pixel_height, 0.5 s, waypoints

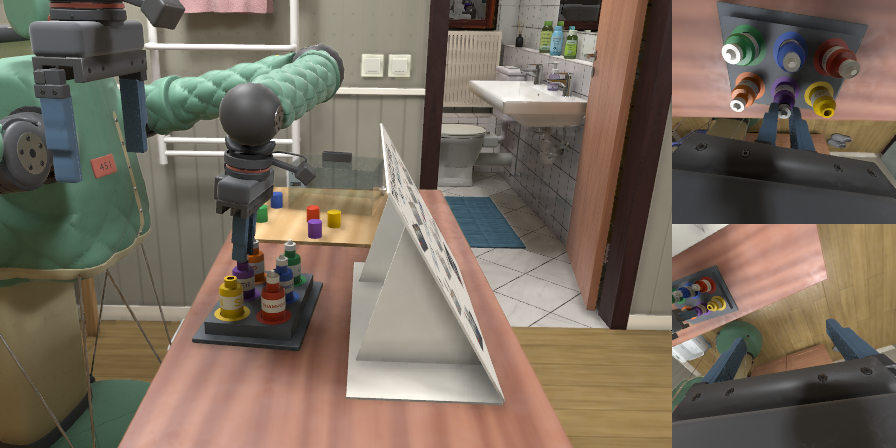R -220 134 574, 0 100 0, -19 0 -98, 110. L -138 350 861, -10 99 3, -24 0 -97, 16. Camera 453, 0 34 94, 100 -1 0

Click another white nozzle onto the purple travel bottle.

R104152318 L242259087500500500484
